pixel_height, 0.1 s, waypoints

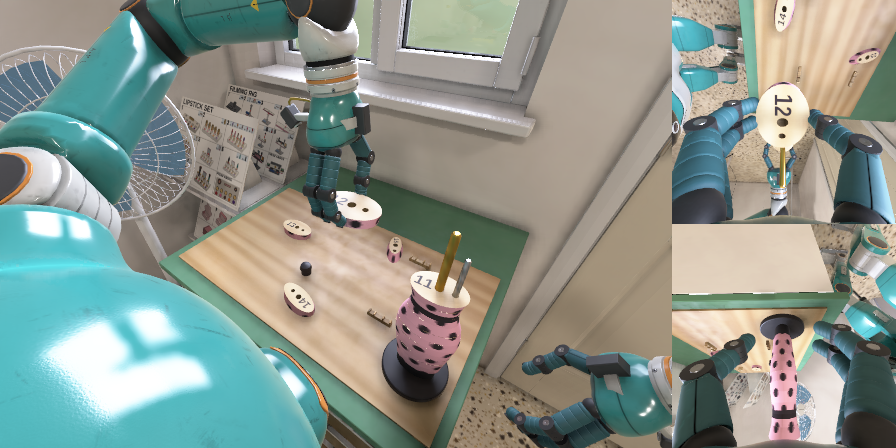R 261 443 177, -46 83 31, -56 0 -83, 64, tips 0 -41 145, 12 40 147, -12 40 147. L 14 241 350, 12 99 -7, 57 -1 82, 52, tips 0 34 145, 12 -34 147, -12 -36 146. Base. Camera 564, -1 63 78, 100 1 0

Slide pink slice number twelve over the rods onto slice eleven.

R528392122500500500499m500500500 L400195360500502499486t500490498i500507499m500508499 B500500500
